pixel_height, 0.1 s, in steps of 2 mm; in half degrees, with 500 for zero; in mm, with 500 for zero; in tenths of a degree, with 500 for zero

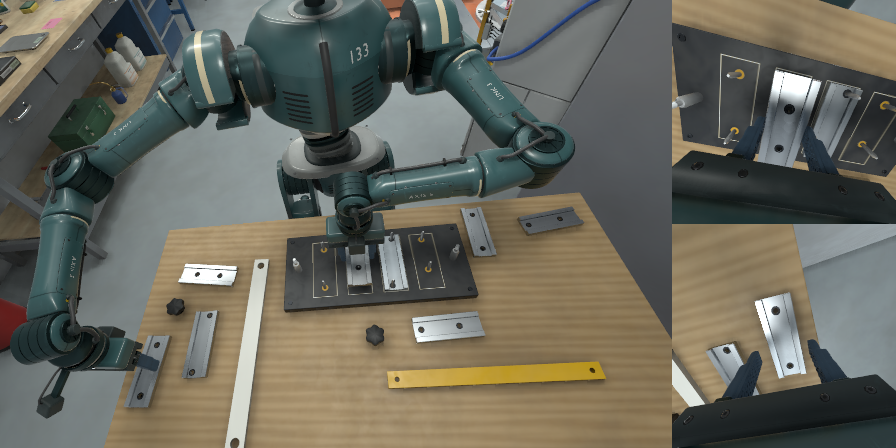R -466 647 125, 1 100 0, -100 1 3, 64. L -11 624 342, 0 100 0, 100 0 4, 51. Base. Camera 1601, -8 82 56, 100 9 0

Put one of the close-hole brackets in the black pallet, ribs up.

R135364477499500501500 L356253489500500500489 B500500500
